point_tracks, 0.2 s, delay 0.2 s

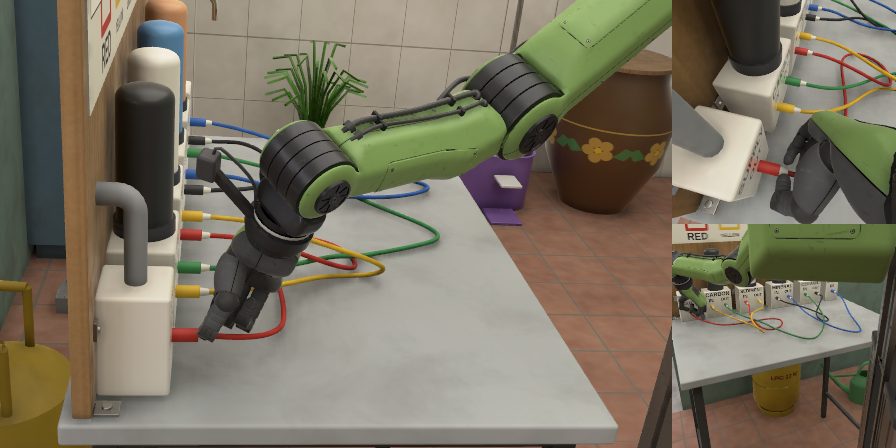R -133 118 907, -45 89 -2, -6 0 100, 5, tips 17 32 106, 18 62 108, 6 43 71, -10 41 64. Base. Camera 1317, 9 -91 -41
0: (256.4, 233.7, 0.910)
1: (201.1, 342.7, 0.895)
2: (203.2, 339.3, 0.920)
3: (0.017, 0.032, 0.106)
4: (0.018, 0.062, 0.108)
5: (0.006, 0.043, 0.071)
6: (-0.010, 0.041, 0.064)
base: (0.000, 0.000, 0.000)

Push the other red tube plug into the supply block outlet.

0: (279.4, 203.9, 0.904)
1: (220.0, 311.7, 0.885)
2: (221.8, 307.7, 0.919)
3: (0.017, 0.027, 0.107)
4: (0.017, 0.066, 0.108)
5: (0.006, 0.043, 0.073)
6: (-0.010, 0.040, 0.066)
